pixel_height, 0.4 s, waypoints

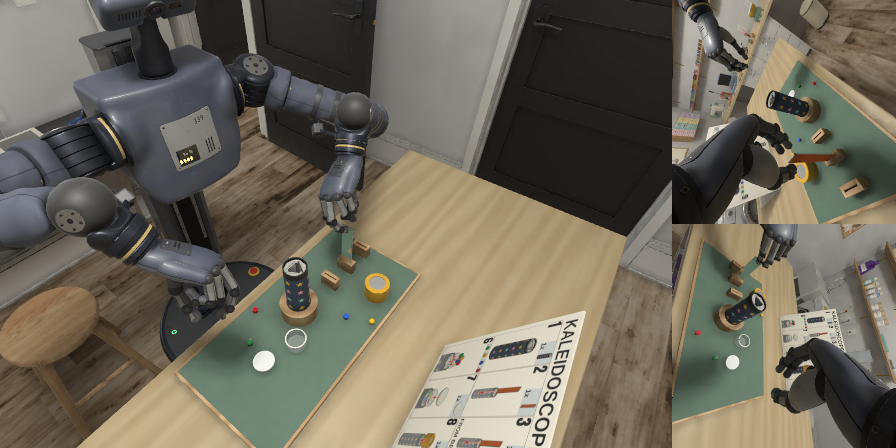R -190 508 325, 11 93 -35, 96 0 28, 22, tips 15 28 125, 24 66 126, 7 66 126, -10 40 66, -21 39 60. L 26 566 578, 31 92 -24, 61 0 79, 22, tips 15 -28 124, 24 -65 125, 6 -65 125, -10 -40 66, -21 -39 59. Camera 730, 1 70 71, 100 -1 0

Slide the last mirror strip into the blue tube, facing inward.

R207309221500500500501t500500500i500500500m500500500r500500500l500500500 L345226146t500500500i500500500m500500500r500500500l501501500
